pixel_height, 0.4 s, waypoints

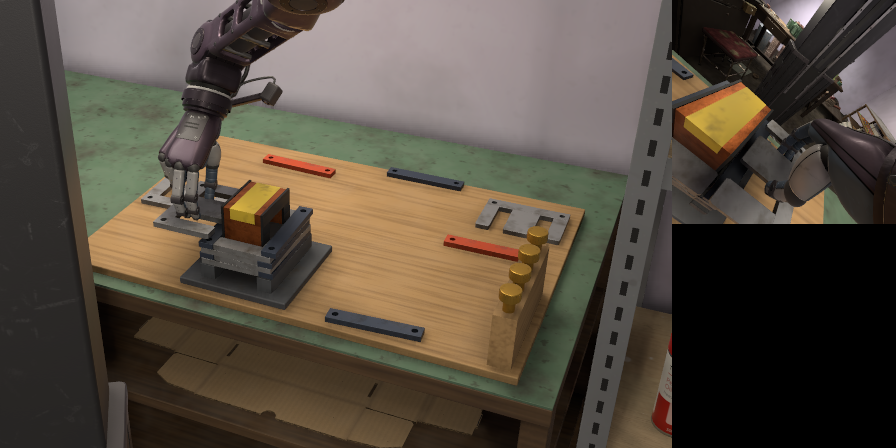R -171 610 1079, 0 100 0, -39 0 -92, 34, tips 12 16 104, 19 62 105, 6 62 105, -8 36 47, -18 35 42. Base. Camera 700, 1 51 86, 100 -1 0

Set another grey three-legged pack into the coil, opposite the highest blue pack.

R200203090500500502486t504537486i498482495m499482494r500499501l500499501 B500500500
